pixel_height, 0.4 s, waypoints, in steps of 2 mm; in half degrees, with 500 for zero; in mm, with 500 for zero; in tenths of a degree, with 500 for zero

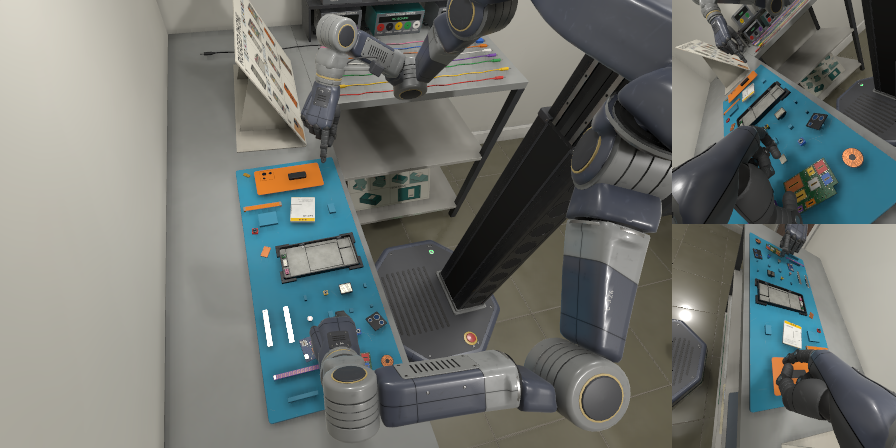R 12 624 699, 7 98 18, -34 19 -92, 0, tips 33 78 94, 29 110 121, 5 40 64, -10 37 59, -22 38 55. L 46 688 192, -1 100 1, 11 1 -99, 29, tips 16 -16 107, 16 -77 108, 7 -43 74, -10 -40 66, -21 -39 60. Base. Camera 1518, 4 82 57, 100 -5 0

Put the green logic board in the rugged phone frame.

R326137447t500500500i500499500m500499500r500500500l500500501 L347364414500503499501t500500500i500500500m500500500r500500500l500500500 B500500500
